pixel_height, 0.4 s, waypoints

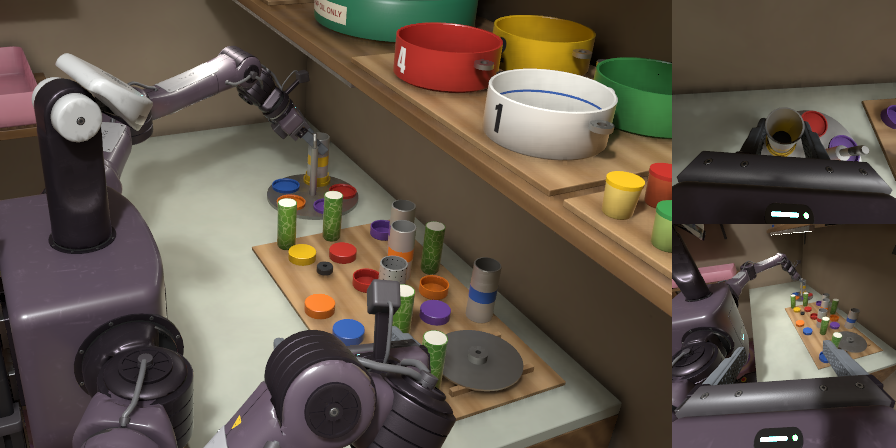R 30 500 621, -21 36 91, 98 0 22, 110. L -2 724 1627, 68 71 19, 27 0 -96, 47. Base. Camera 827, 3 50 87, 100 -5 0

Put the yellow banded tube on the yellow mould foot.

R338345327500500500500 L317147093500500500488 B500500499
